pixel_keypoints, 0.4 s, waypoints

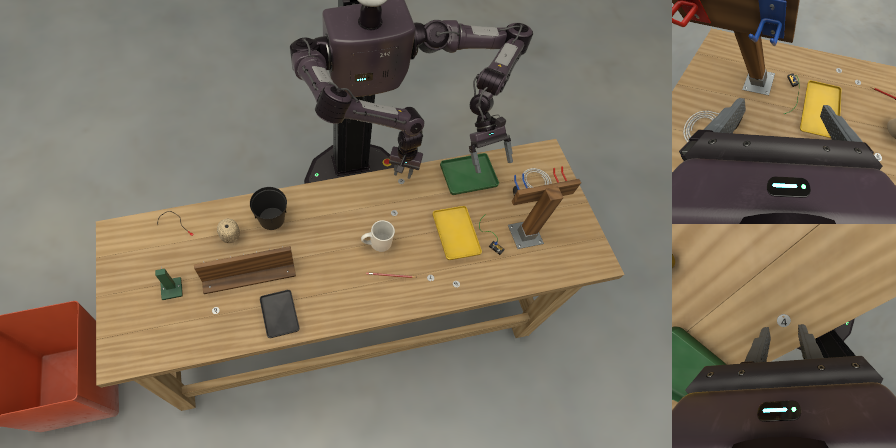R 249 -189 1994, -1 48 88, -96 -25 13, 40. L 535 -202 1814, 26 94 23, -94 30 -16, 110. Base. Camera 1729, 0 -47 -88

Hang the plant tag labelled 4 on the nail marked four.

R569395502574426502559420502 B500500500
